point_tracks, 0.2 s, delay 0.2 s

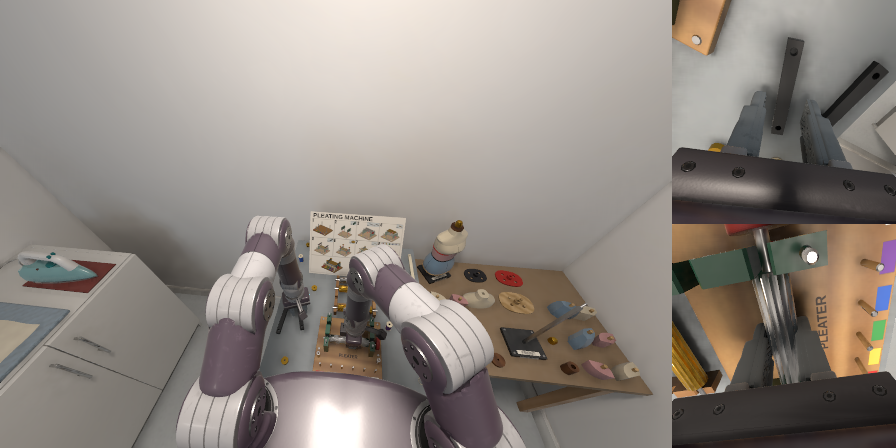R 60 423 811, 0 72 70, -10 69 -71, 26. L -147 344 894, 0 72 69, -97 17 -18, 36. Base. Camera 920, 0 -72 -69
0: (353.5, 326.7, 0.727)
1: (351.9, 333.2, 0.827)
2: (351.2, 346.8, 0.794)
10: (294.4, 294.1, 0.811)
11: (291.1, 311.0, 0.889)
12: (305.3, 307.6, 0.898)
base: (0.000, 0.000, 0.000)

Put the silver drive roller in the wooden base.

0: (353.6, 327.4, 0.731)
1: (351.9, 335.5, 0.827)
2: (351.4, 345.3, 0.803)
10: (294.4, 294.1, 0.810)
11: (291.2, 311.0, 0.888)
12: (305.3, 307.6, 0.898)
